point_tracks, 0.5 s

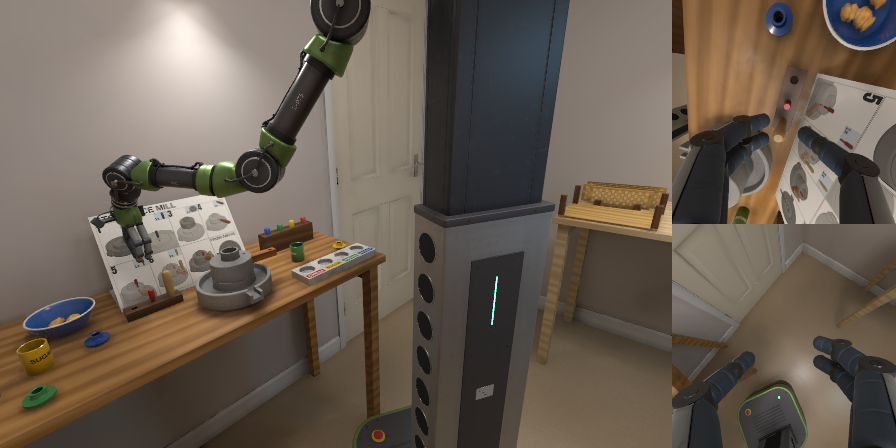R 497 -171 1262, 8 66 75, 100 -2 -9, 64, tips 0 -41 145, 12 40 147, -12 40 146. L -550 85 916, 13 96 26, -78 -6 62, 30, tips 0 24 145, 12 -24 146, -12 -23 147. Base. Camera 511, -6 -95 -31
0: (471.1, 153.0, 1.173)
1: (452.9, 179.0, 1.266)
2: (475.3, 178.2, 1.259)
3: (0.000, -0.041, 0.145)
4: (0.012, 0.040, 0.147)
5: (-0.012, 0.040, 0.146)
10: (125.6, 211.9, 0.886)
11: (134.5, 252.4, 0.932)
12: (142.0, 254.5, 0.901)
13: (0.000, 0.024, 0.145)
14: (0.012, -0.024, 0.146)
15: (-0.012, -0.023, 0.147)
base: (0.000, 0.000, 0.000)

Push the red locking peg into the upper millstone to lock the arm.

0: (471.0, 153.0, 1.173)
1: (452.8, 179.0, 1.266)
2: (475.3, 178.2, 1.259)
10: (134.2, 239.4, 0.912)
11: (142.6, 277.5, 0.958)
12: (149.7, 280.3, 0.928)
13: (0.000, 0.023, 0.145)
14: (0.012, -0.023, 0.146)
15: (-0.012, -0.022, 0.146)
